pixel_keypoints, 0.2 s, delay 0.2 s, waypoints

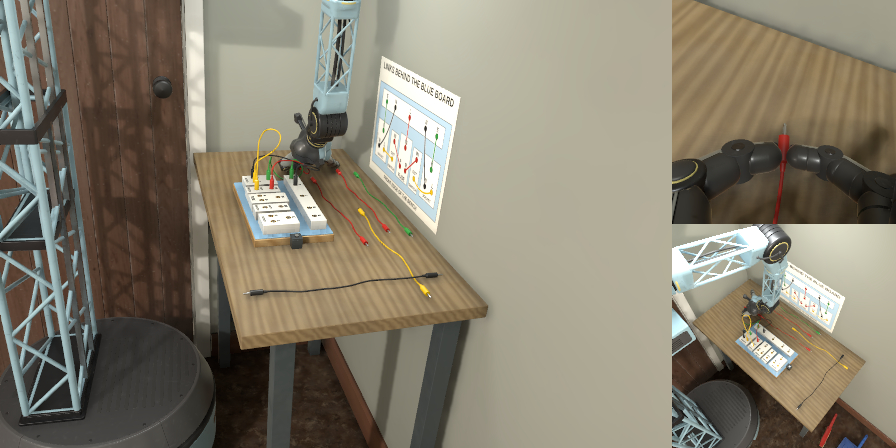R -111 -174 1694, -32 32 89, 86 -30 42, 3, tips 0 -14 158, 30 112 167, 0 12 160, -30 115 165. Camera 616, 8 -89 -44

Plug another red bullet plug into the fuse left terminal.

R474385500460412501464411499t500515490i500489506m500476484r500494504
